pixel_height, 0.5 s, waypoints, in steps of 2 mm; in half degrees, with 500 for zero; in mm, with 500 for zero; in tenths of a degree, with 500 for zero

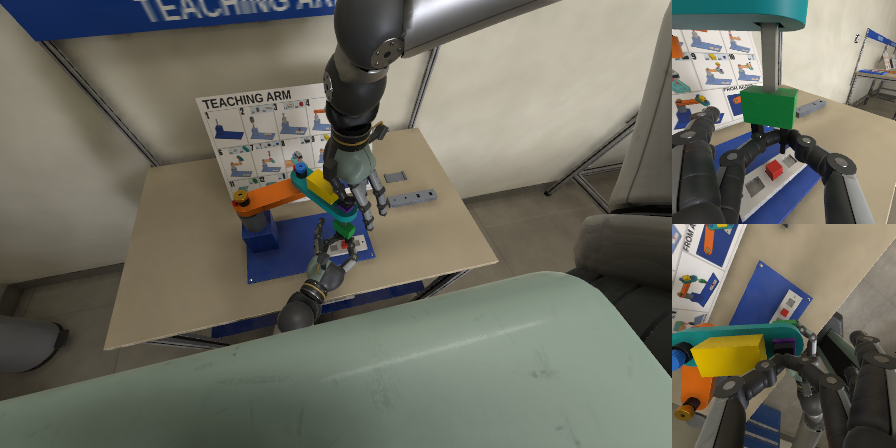R 20 396 299, -2 100 0, 76 1 -65, 0, tips 0 -6 143, 23 80 144, 0 4 145, -23 79 144. L 27 561 280, 48 11 87, 87 4 -49, 2, tips 0 11 144, 23 -78 145, 0 -9 146, -23 -87 141. Base. Camera 1488, 0 86 51, 100 0 0

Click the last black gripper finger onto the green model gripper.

R345198541500500499500t500527483i500498501m500460468r500499500 L345238467501500499498t500471482i500500500m500542469r500509504 B500500500
